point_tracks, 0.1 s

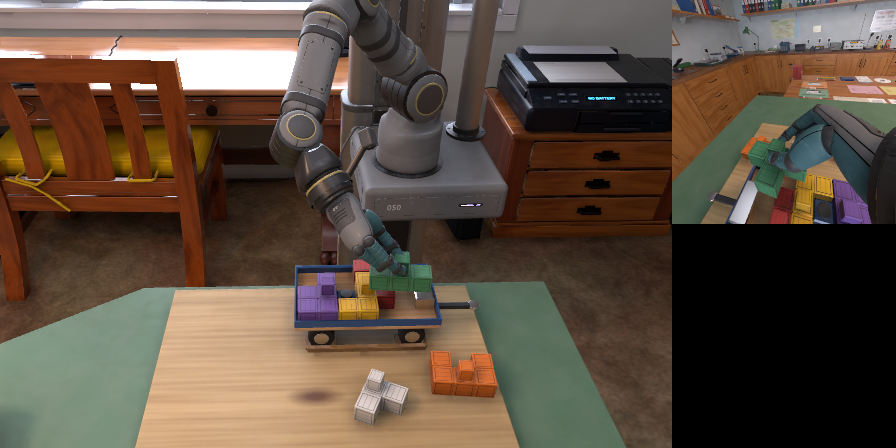R 83 50 793, 72 58 37, -6 59 -80, 2, tips 13 26 104, 13 51 105, 5 31 60. Camera 1519, 2 -81 -58
0: (332.0, 207.3, 0.749)
1: (397.8, 255.6, 0.802)
2: (398.1, 266.5, 0.784)
3: (0.013, 0.026, 0.104)
4: (0.013, 0.051, 0.105)
5: (0.005, 0.031, 0.060)

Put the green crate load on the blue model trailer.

0: (344.9, 216.0, 0.745)
1: (408.9, 260.6, 0.804)
2: (410.8, 270.4, 0.788)
3: (0.014, 0.038, 0.101)
4: (0.015, 0.040, 0.101)
